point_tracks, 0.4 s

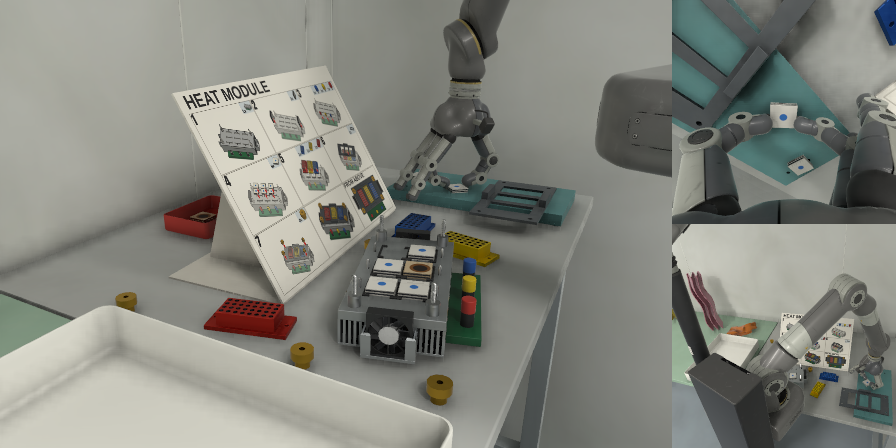R 238 -77 1131, -3 94 35, -97 6 -23, 26, tips 0 -27 158, 30 101 174, 0 23 160, -30 106 171. Base. Camera 361, 0 -94 -35
0: (460.4, 124.5, 1.089)
1: (464.7, 183.8, 1.137)
2: (443.6, 184.8, 1.126)
3: (0.000, -0.027, 0.158)
4: (0.030, 0.101, 0.174)
5: (0.000, 0.023, 0.160)
6: (-0.030, 0.106, 0.171)
base: (0.000, 0.000, 0.000)

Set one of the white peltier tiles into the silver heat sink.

0: (461.1, 112.4, 1.081)
1: (462.4, 172.8, 1.127)
2: (448.0, 173.5, 1.120)
3: (0.000, -0.019, 0.155)
4: (0.030, 0.095, 0.175)
5: (0.000, 0.011, 0.155)
6: (-0.030, 0.105, 0.172)
